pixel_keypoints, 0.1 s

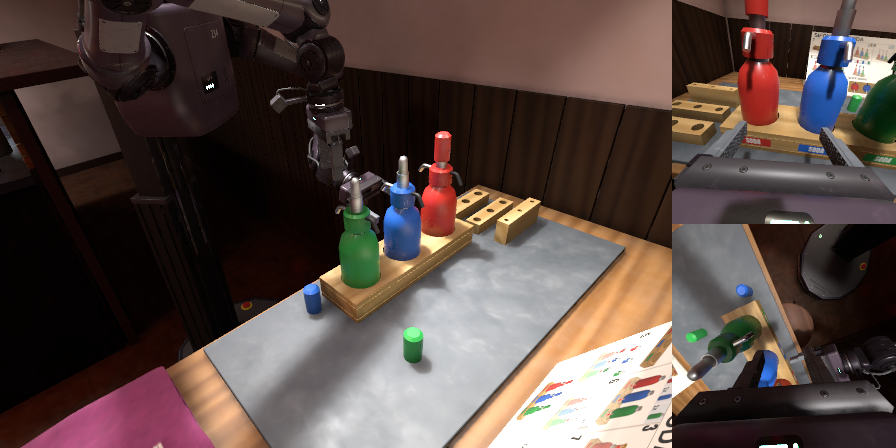R -8 -114 786, 9 84 53, -36 -47 81, 56. L 131 -39 945, 70 51 -49, -71 43 -56, 104. Base. Camera 585, -8 -84 -53

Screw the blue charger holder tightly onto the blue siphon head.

R489328498 L517441499 B487448523
